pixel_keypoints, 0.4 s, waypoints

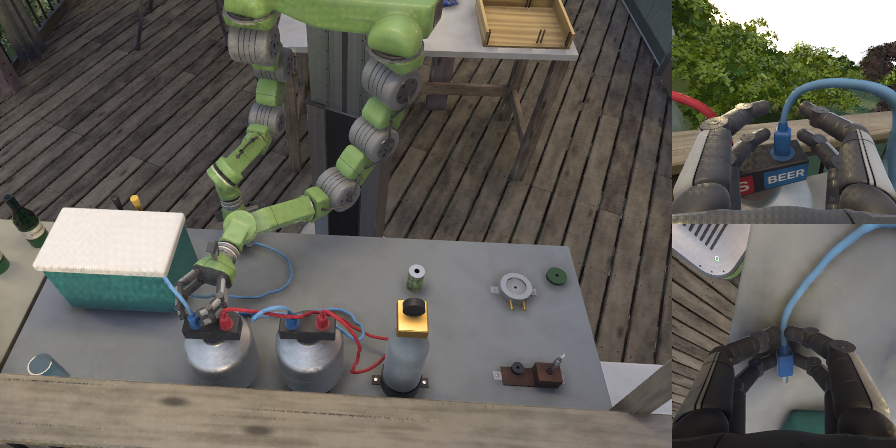R -280 59 1517, 7 76 65, 30 60 -74, 2, tips 18 -10 143, 18 8 143, -18 16 145, -18 -14 144. L -308 189 1088, -30 72 -63, -95 -22 20, 32, tips 18 24 147, 18 -24 147, -18 -24 147, -18 24 147. Base. Camera 2033, -1 -62 -78

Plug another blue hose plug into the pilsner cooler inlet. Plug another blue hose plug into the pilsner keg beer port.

R393473491400517491402521496t500523486i500468479m500459475r500537476 L385549508352606507370615508t500499500i500500500m500501500r500499500 B500500500
